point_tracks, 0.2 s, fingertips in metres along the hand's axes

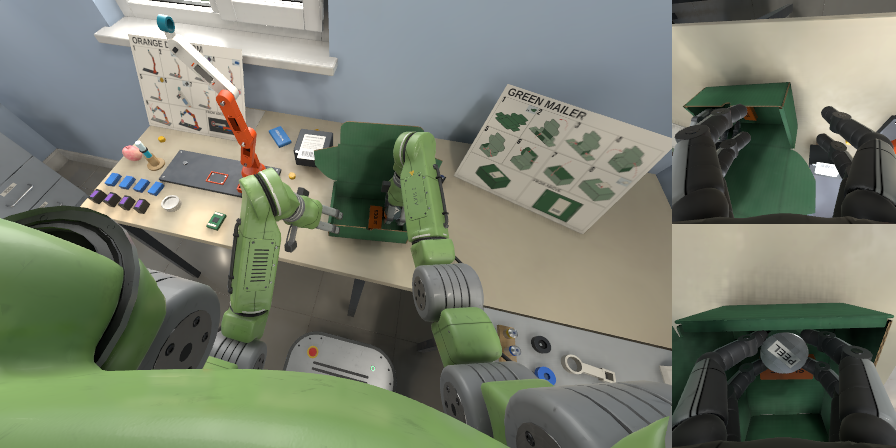R 175 -35 799, 0 51 86, -11 86 -51, 35, tips 19 -25 147, 18 26 146, -18 26 146, -18 -26 146. L -45 -11 679, 30 15 94, -93 -18 32, 83, tips 18 50 147, 18 -49 147, -18 -49 147, -18 49 147. Base. Camera 726, 0 -49 -87
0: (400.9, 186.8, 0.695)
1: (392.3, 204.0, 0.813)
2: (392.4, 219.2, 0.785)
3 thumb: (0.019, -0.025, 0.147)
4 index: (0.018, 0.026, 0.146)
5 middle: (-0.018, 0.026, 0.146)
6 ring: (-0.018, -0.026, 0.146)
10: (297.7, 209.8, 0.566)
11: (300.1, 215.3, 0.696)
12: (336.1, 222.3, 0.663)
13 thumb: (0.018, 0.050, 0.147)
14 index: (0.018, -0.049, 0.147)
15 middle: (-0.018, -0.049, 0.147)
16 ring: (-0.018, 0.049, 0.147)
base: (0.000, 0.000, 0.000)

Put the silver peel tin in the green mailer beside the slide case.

0: (399.7, 192.2, 0.715)
1: (391.3, 209.9, 0.829)
2: (391.3, 220.9, 0.808)
3 thumb: (0.018, -0.013, 0.143)
4 index: (0.019, 0.009, 0.141)
5 middle: (-0.017, 0.009, 0.141)
6 ring: (-0.017, -0.010, 0.142)
10: (297.7, 209.9, 0.566)
11: (300.0, 215.4, 0.696)
12: (336.2, 222.4, 0.662)
13 thumb: (0.018, 0.049, 0.147)
14 index: (0.018, -0.050, 0.147)
